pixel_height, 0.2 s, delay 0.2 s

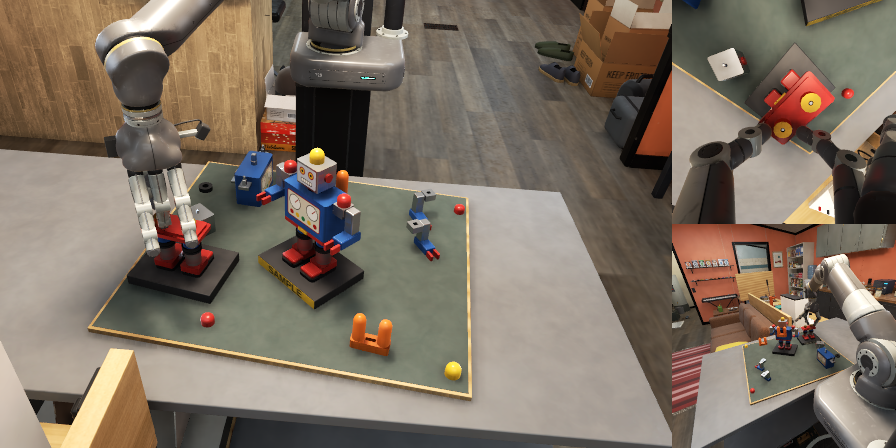R -285 587 797, 0 100 0, 41 0 -91, 32, tips 0 -29 176, 30 124 157, 0 27 178, -30 125 157. Base. Camera 752, 3 60 80, 100 -5 0

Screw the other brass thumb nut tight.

R160209161500400500501t500501500i500500500m500499500r500500500 B500500500
